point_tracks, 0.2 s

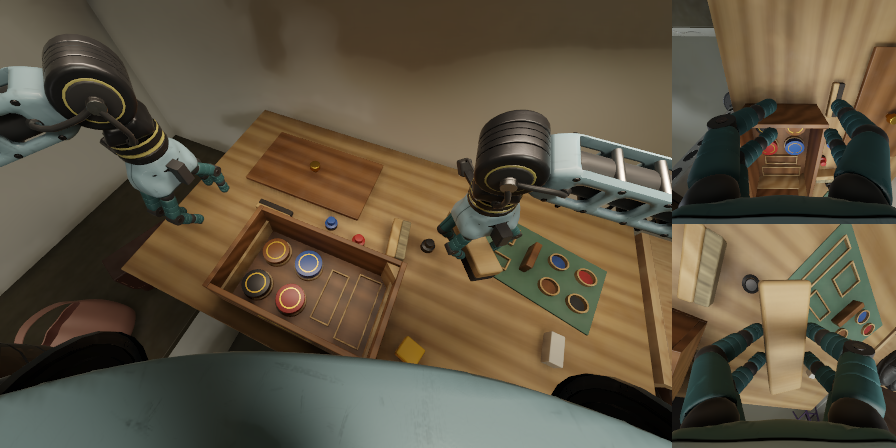R 243 29 467, 25 47 85, 95 -27 -14, 40, tips 19 -28 131, 19 28 131, -19 28 131, -19 -28 131. L -244 -30 454, 0 50 87, 41 -79 45, 56, tips 19 57 131, 19 -15 131, -19 -15 131, -19 56 131. Base. Camera 1353, 0 -50 -87
0: (487.7, 203.6, 0.365)
1: (454.7, 243.8, 0.471)
2: (488.9, 235.0, 0.463)
3: (0.019, -0.028, 0.131)
4: (0.019, 0.028, 0.131)
5: (-0.019, 0.028, 0.131)
6: (-0.019, -0.028, 0.131)
10: (151.6, 155.5, 0.349)
11: (207.7, 189.4, 0.471)
12: (178.6, 223.0, 0.436)
13: (0.019, 0.057, 0.131)
14: (0.019, -0.015, 0.131)
15: (-0.019, -0.015, 0.131)
16: (-0.019, 0.056, 0.131)
base: (0.000, 0.000, 0.000)

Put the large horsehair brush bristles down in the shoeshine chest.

0: (447.8, 212.3, 0.347)
1: (429.6, 252.8, 0.449)
2: (457.8, 250.7, 0.437)
3: (0.019, -0.023, 0.130)
4: (0.019, 0.018, 0.129)
5: (-0.019, 0.019, 0.129)
6: (-0.019, -0.019, 0.129)
10: (151.4, 155.6, 0.350)
11: (207.6, 189.5, 0.471)
12: (178.5, 223.1, 0.436)
